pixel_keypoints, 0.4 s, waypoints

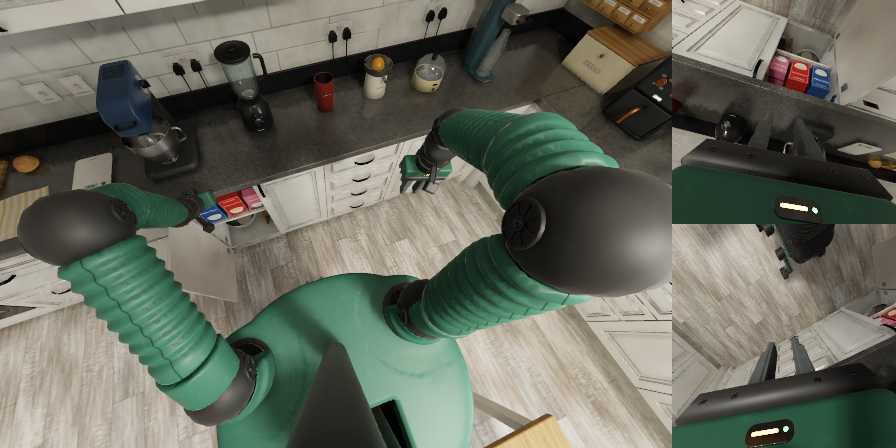R 218 -105 667, -1 28 96, -100 2 -1, 26. L -465 -95 808, -24 -26 93, -92 38 -13, 35. Base. Camera 1662, 0 -41 -91

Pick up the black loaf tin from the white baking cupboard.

R586417508578448507564448507 L379474597388461589399452569 B500500500
